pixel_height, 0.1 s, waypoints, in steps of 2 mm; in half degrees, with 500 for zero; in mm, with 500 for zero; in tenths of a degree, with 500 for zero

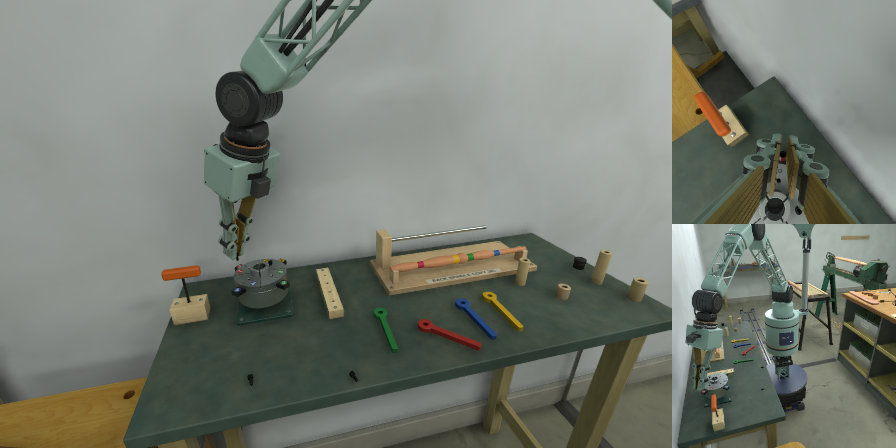R -247 333 655, -30 94 19, 54 0 84, 8. Base. Camera 1325, -2 40 92, 100 4 0

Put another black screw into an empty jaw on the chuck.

R245248498504500506499 B500500501
